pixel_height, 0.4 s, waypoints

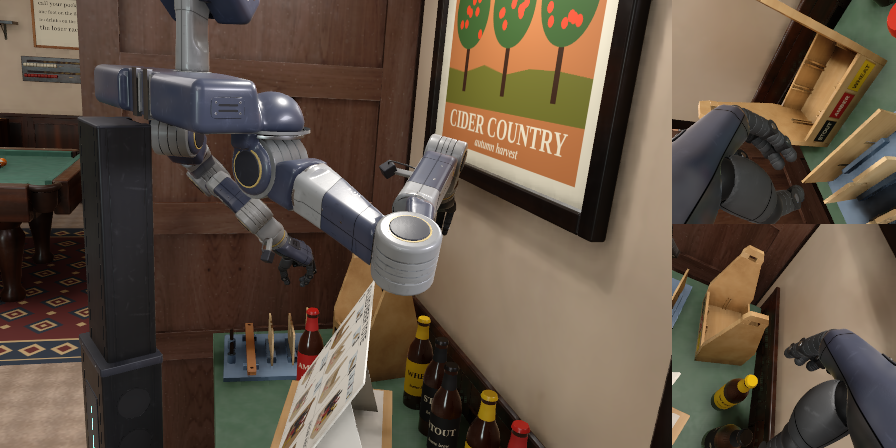R 204 356 1153, -1 100 0, 13 0 99, 96, tips 15 -12 123, 21 106 124, 4 106 125, -13 107 122, -28 104 102. L -73 549 1413, -8 91 42, -98 0 -19, 23, tips 15 -28 124, 24 -66 125, 6 -66 125, -10 -41 66, -21 -39 60. Base. Camera 788, 2 27 96, 100 -6 0

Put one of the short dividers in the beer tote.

R423245433 L293323123500501500500t500500500i500500500m500500500r500500500l500500500 B500500500
